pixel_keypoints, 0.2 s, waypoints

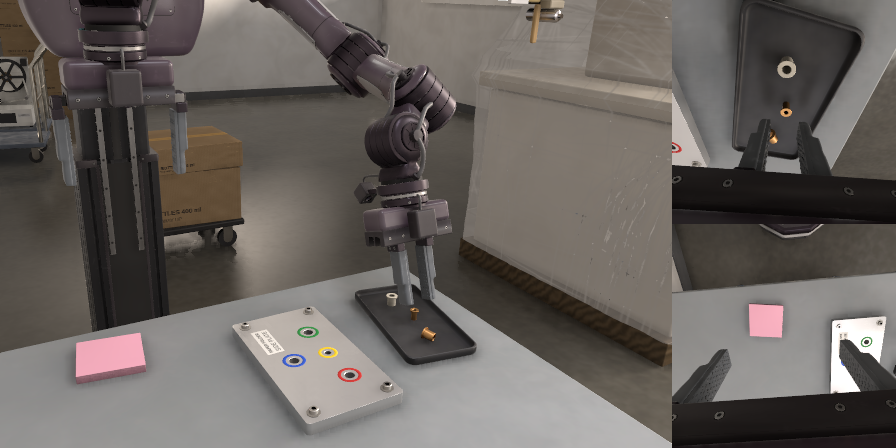R -240 -65 690, -3 93 35, 87 -15 47, 110. L 110 94 819, 14 99 6, 87 -15 47, 26. Camera 421, 3 -93 -35

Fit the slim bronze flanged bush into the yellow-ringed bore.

R281254500230424500347406500 L567484508592608508564619508
